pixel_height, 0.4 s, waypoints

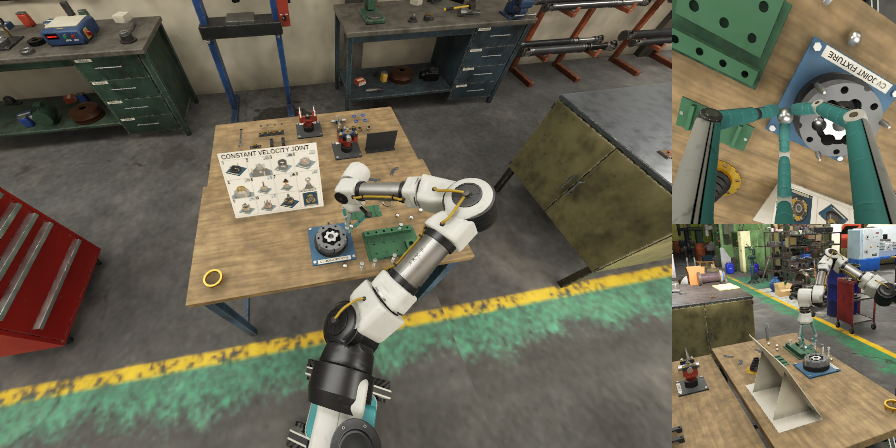R 65 889 582, 1 100 0, -99 1 -13, 17, tips 0 -13 198, 13 8 199, -13 8 199. Base. Head -76 56. Camera 986, 0 83 55, 100 0 0

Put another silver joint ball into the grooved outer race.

R338235082500493501485t500513495i483490493m519488492
